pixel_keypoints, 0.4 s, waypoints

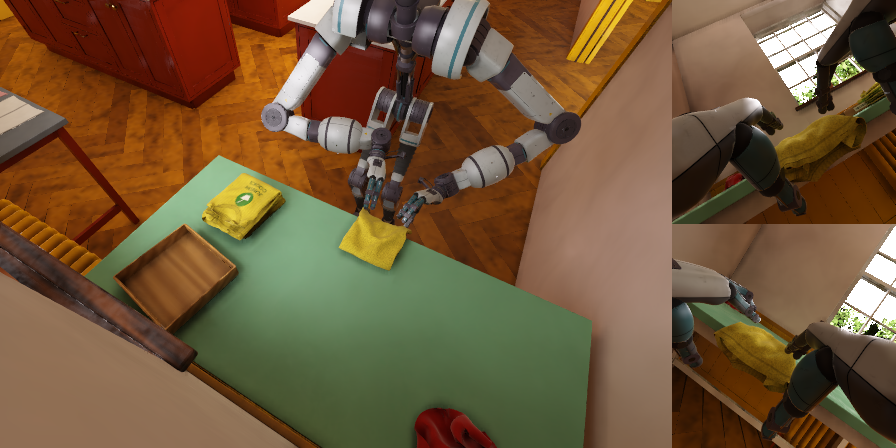R 142 -90 1245, -17 93 31, -19 28 -94, 119, tips 21 -14 152, 30 130 154, 6 130 155. L 260 -14 1199, -60 80 4, 33 20 92, 119, tips 21 14 152, 30 -130 153, 6 -130 154. Base. Camera 974, 2 -58 -82

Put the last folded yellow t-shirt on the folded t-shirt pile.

R541422521535466506533469502t500500501i500500500m500500500 L587457510570499507565488508t500500500i500500500m500500500 B500500500
